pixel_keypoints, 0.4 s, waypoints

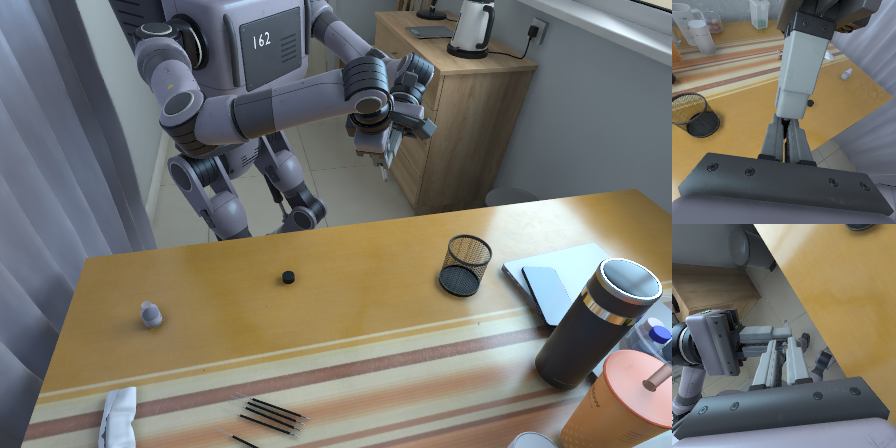R 85 -137 749, 21 28 94, -22 95 -23, 13. L 92 -127 782, -35 92 -19, -91 -29 28, 10. Camera 624, 3 -75 -66

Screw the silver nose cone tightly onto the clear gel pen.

R536342500538382503549400498 L564326500540402498550405502
